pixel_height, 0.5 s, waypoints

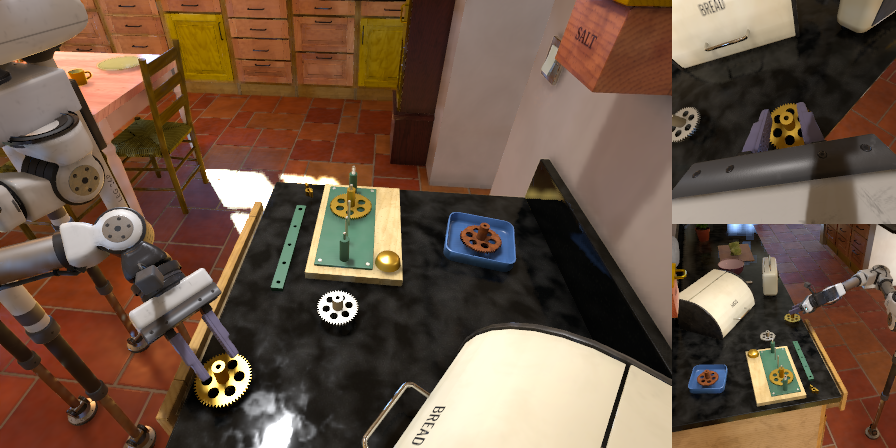R -169 482 266, 60 59 -55, -68 0 -73, 36. Base. Camera 546, 0 65 76, 100 0 0

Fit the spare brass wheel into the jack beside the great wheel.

R218367045500500500464 B500500500
